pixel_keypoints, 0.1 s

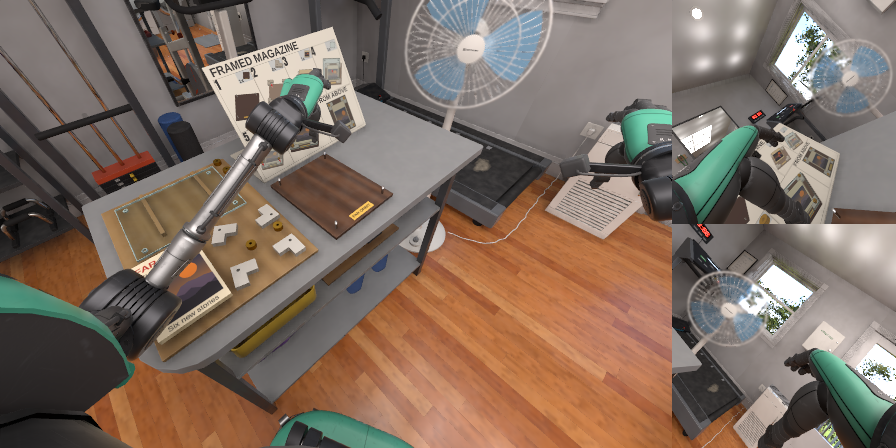R 472 -129 476, 38 4 93, 25 -97 -5, 96, tips 15 -12 123, 21 106 124, 4 106 125, -13 107 122, -28 104 102. L -37 -249 605, 13 -2 99, -19 98 5, 96, tips 15 12 123, 23 -106 124, 6 -106 125, -10 -40 73, -21 -38 72. Base. Head 19 42. Camera 1295, -4 -66 -75

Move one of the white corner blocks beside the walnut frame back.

R816349500t500500500i500500500m500500500r500500500l500500500 Lt500500500i500500500m500500500r500500497l500500491 B500500500 E500499
